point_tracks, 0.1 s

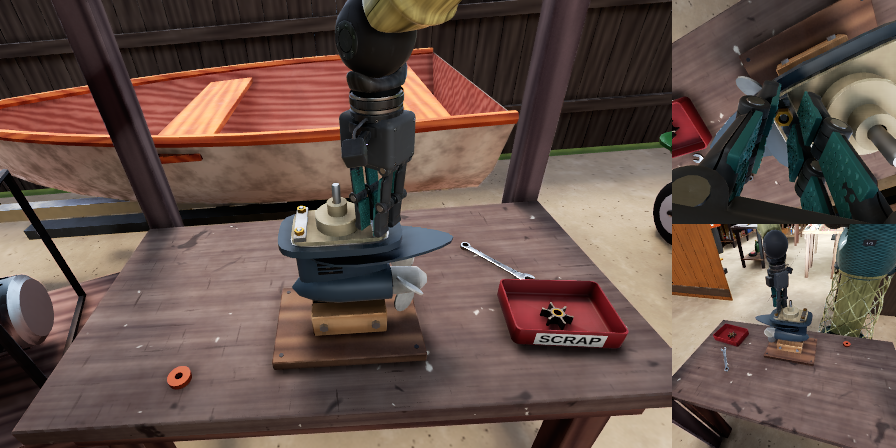R 60 -13 531, 8 82 56, -74 -33 59, 19. Base. Camera 553, -7 -82 -56
0: (375.9, 132.6, 0.463)
1: (388.4, 218.3, 0.519)
2: (366.4, 209.6, 0.542)
base: (0.000, 0.000, 0.000)

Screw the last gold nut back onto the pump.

0: (376.6, 136.0, 0.466)
1: (390.2, 218.9, 0.526)
2: (364.6, 213.8, 0.542)
